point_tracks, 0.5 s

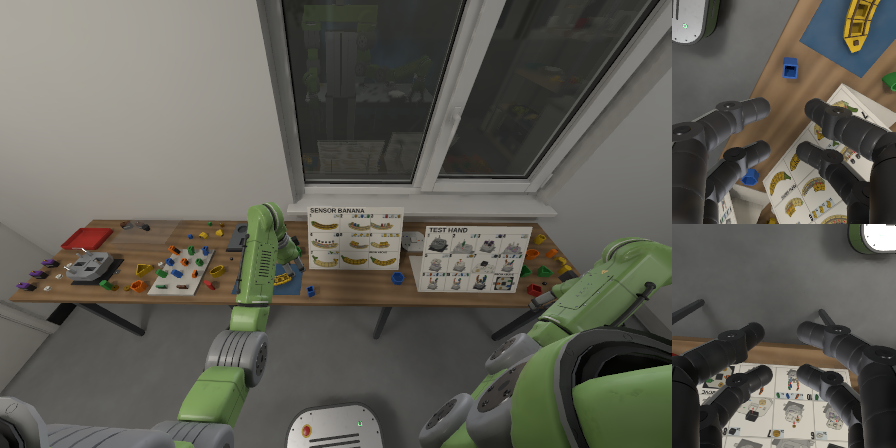R 566 242 600, -1 69 73, -100 7 -7, 22, tips 18 -21 146, 18 17 146, -18 17 146, -18 -17 146. L -140 144 767, 16 62 77, -45 -65 62, 24, tips 18 22 146, 18 -18 146, -18 -18 146, -18 18 146. Base. Camera 921, 0 -69 -73
0: (582.6, 292.5, 0.513)
1: (553.6, 312.5, 0.602)
2: (538.9, 314.0, 0.599)
3: (0.018, -0.021, 0.146)
4: (0.018, 0.017, 0.146)
5: (-0.018, 0.017, 0.146)
6: (-0.018, -0.017, 0.146)
10: (282.0, 245.9, 0.675)
11: (291.9, 260.1, 0.781)
12: (296.2, 269.9, 0.754)
13: (0.018, 0.022, 0.146)
14: (0.018, -0.018, 0.146)
15: (-0.018, -0.018, 0.146)
16: (-0.018, 0.018, 0.146)
base: (0.000, 0.000, 0.000)

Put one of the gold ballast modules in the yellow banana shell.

0: (586.3, 293.1, 0.509)
1: (557.0, 313.1, 0.597)
2: (542.3, 314.7, 0.595)
3: (0.018, -0.019, 0.147)
4: (0.018, 0.019, 0.147)
5: (-0.018, 0.019, 0.147)
6: (-0.018, -0.019, 0.147)
10: (282.2, 234.2, 0.694)
11: (287.8, 247.8, 0.803)
12: (297.6, 252.2, 0.790)
13: (0.018, 0.019, 0.147)
14: (0.018, -0.019, 0.147)
15: (-0.018, -0.019, 0.147)
16: (-0.018, 0.019, 0.147)
